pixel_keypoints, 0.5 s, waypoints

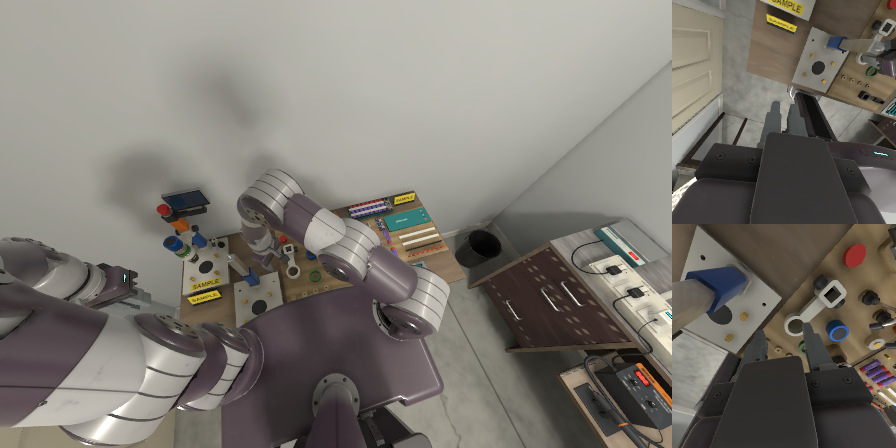R -231 137 830, 1 52 85, 38 -79 48, 52. L -435 172 496, 0 51 86, 91 -35 21, 13. Base. Camera 931, 0 -52 -86

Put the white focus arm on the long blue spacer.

R444536562439557571458541555 L253592500312609500296619500 B500500500
